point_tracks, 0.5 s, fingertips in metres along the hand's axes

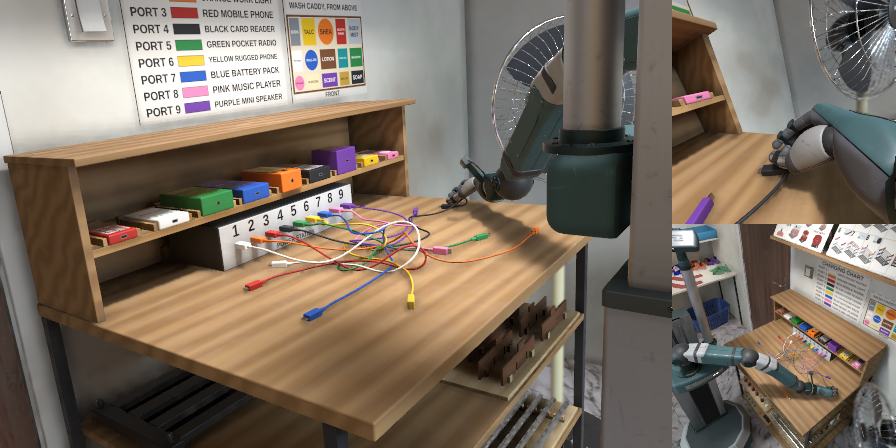R 278 -59 1409, -60 42 68, 52 -44 73, 3, tips 19 39 124, 24 58 125, 6 56 126. Base. Camera 1117, -8 -96 -25
0: (492.1, 173.5, 1.327)
1: (450.8, 199.8, 1.400)
2: (454.4, 195.9, 1.417)
3 thumb: (0.019, 0.039, 0.124)
4 index: (0.024, 0.058, 0.125)
5 middle: (0.006, 0.056, 0.126)
base: (0.000, 0.000, 0.000)

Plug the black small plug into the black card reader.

0: (491.2, 175.3, 1.322)
1: (450.5, 201.2, 1.399)
2: (453.4, 197.2, 1.413)
3 thumb: (0.015, 0.045, 0.124)
4 index: (0.024, 0.048, 0.125)
5 middle: (0.006, 0.047, 0.125)
